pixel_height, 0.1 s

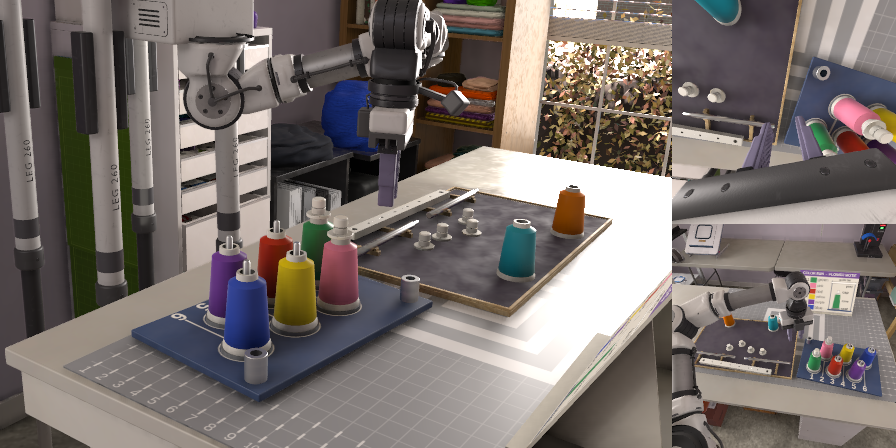R 83 304 1034, 0 100 -1, -18 -1 -98, 32. Base. Camera 436, 1 32 95, 100 -4 0

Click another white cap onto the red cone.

R402199110501500500500
